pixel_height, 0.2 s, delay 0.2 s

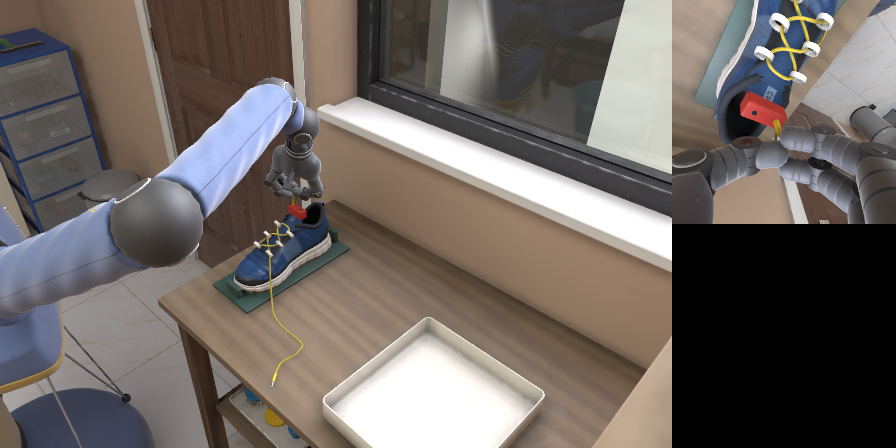R -119 772 1187, -14 90 41, -94 -26 23, 0, tips 0 -7 158, 15 6 159, -15 6 159. Base. Camera 961, -1 59 81, 100 2 0

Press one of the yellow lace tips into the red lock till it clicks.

R292191192500500500500t500506497i500495498m500495498 B500500500
